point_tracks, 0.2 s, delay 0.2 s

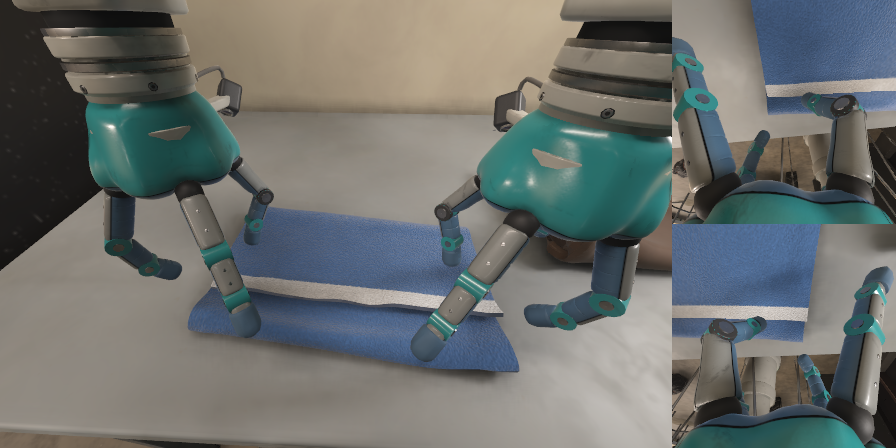R 126 45 200, -3 78 63, 62 51 -60, 54, tips 0 -34 123, 92 0 112, 0 33 123, -94 0 110. L -110 22 222, 1 79 62, 81 -36 45, 54, tips 0 34 123, 96 0 108, 0 -34 123, -96 0 108. Base. Head 0 43. Camera 1046, 0 -73 -68
0: (594.1, 127.6, 0.125)
1: (450.5, 252.7, 0.222)
2: (542.8, 312.5, 0.178)
3: (0.000, -0.034, 0.123)
4: (0.092, 0.000, 0.112)
5: (0.000, 0.033, 0.123)
6: (-0.094, 0.000, 0.110)
10: (149.1, 102.3, 0.148)
11: (252.0, 232.3, 0.239)
12: (165.5, 266.2, 0.205)
13: (0.000, 0.034, 0.123)
14: (0.096, 0.000, 0.108)
15: (0.000, -0.034, 0.123)
16: (-0.096, 0.000, 0.108)
base: (0.000, 0.000, 0.000)
head: (0.001, 0.751)

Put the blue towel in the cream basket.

0: (582.4, 124.9, 0.140)
1: (443.8, 242.9, 0.235)
2: (532.4, 283.9, 0.204)
4: (0.096, 0.000, 0.108)
5: (0.000, 0.034, 0.123)
6: (-0.097, 0.000, 0.108)
10: (160.9, 100.2, 0.164)
11: (260.3, 224.6, 0.250)
12: (180.2, 244.3, 0.232)
14: (0.096, 0.000, 0.109)
head: (0.000, 0.750)
